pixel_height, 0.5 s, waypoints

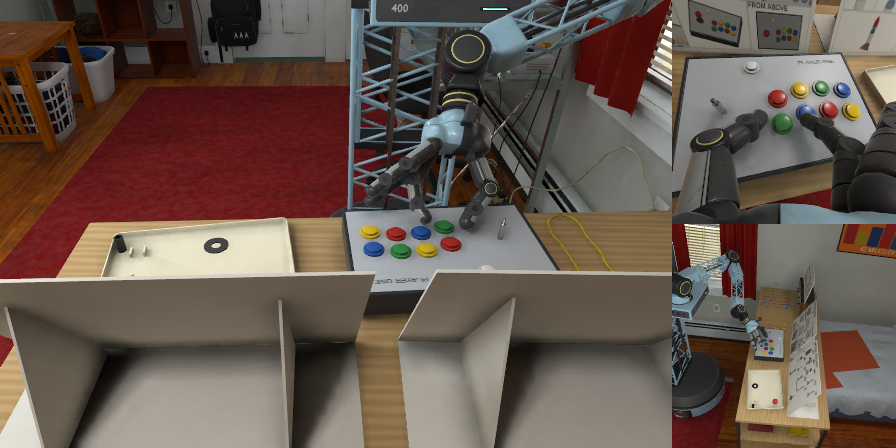R 181 461 659, -17 65 -74, -99 -9 14, 43, tips 0 -34 176, 30 125 157, 0 32 178, -30 124 157. Camera 537, 0 59 81, 100 0 0

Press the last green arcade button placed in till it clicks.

R423204085501500506501t500501500i500499500m500501500r500500500
